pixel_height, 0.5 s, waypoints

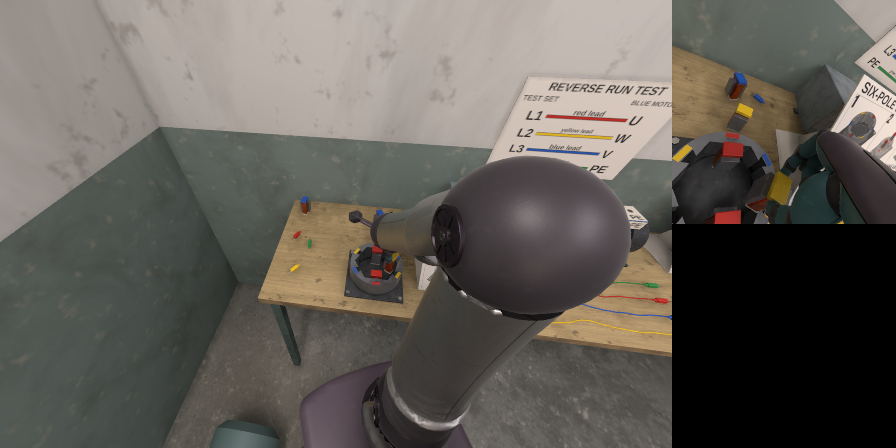R 166 588 449, 0 100 0, 61 0 79, 15, tips 15 26 124, 15 67 125, 7 45 63, -10 42 56, -22 41 51. Camera 735, 0 72 70, 100 0 0

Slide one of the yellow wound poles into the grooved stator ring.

R392257136500500500485t502517495i503482494m500499501r500500500l500500501
